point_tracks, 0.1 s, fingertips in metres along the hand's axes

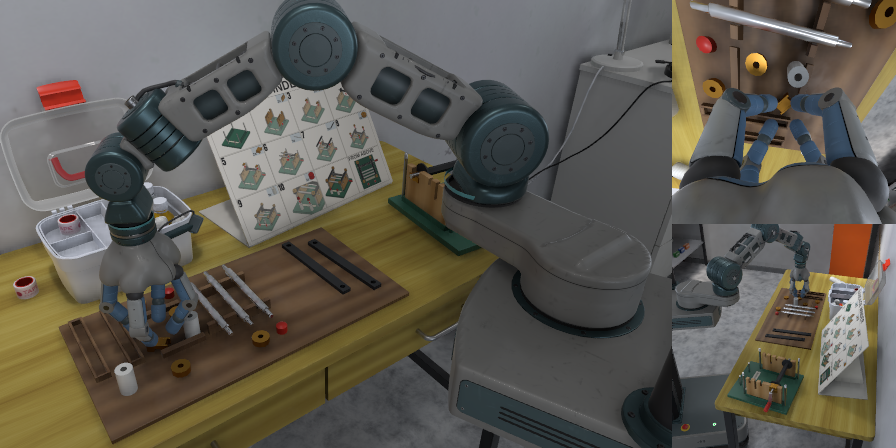R -273 150 844, 0 85 52, 5 52 -85, 31, tips 0 -25 158, 26 0 157, 0 25 157, -25 0 158. Base. Camera 624, 0 -85 -52
0: (138.8, 257.5, 0.782)
1: (156.8, 311.9, 0.866)
2: (149.1, 334.9, 0.822)
3 thumb: (0.000, -0.025, 0.158)
4 index: (0.026, 0.000, 0.157)
5 middle: (0.000, 0.025, 0.157)
6 ring: (-0.025, 0.000, 0.158)
base: (0.000, 0.000, 0.000)

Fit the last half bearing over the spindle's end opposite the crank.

0: (140.0, 263.3, 0.787)
1: (157.1, 319.2, 0.867)
2: (151.1, 337.4, 0.832)
3 thumb: (0.000, -0.019, 0.158)
4 index: (0.021, 0.000, 0.157)
5 middle: (0.000, 0.020, 0.157)
6 ring: (-0.020, 0.000, 0.158)
